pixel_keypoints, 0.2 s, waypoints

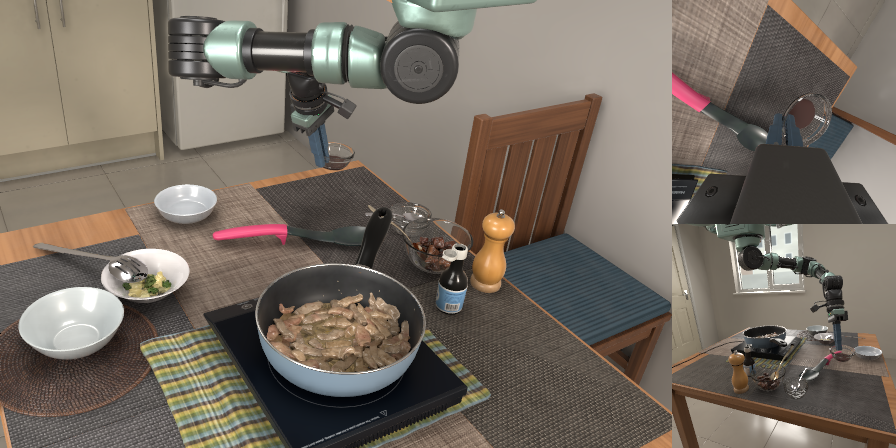R -28 -132 1372, 13 66 74, 58 -66 48, 5. Camera 757, 7 -85 -53

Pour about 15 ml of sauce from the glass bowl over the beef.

R470333462480411463486402461
